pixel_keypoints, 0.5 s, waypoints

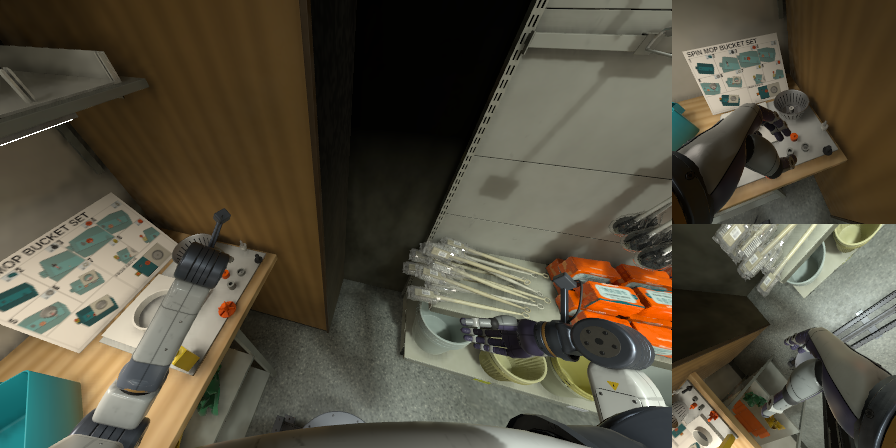R 307 236 529, -88 9 47, 46 43 78, 96, tips 15 -12 123, 21 106 124, 4 106 125, -13 107 122, -28 104 102. L -315 92 621, 13 26 96, 96 19 -19, 29, tips 15 -25 124, 23 -69 125, 6 -69 125, -10 -40 66, -21 -39 59. Base. Head -4 46. Camera 758, 0 -70 -72

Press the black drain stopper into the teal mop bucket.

R693658501628644501628650501 L354539499395551498378544501t500500500i500500500m501500500r500500500l500500500 B500503451
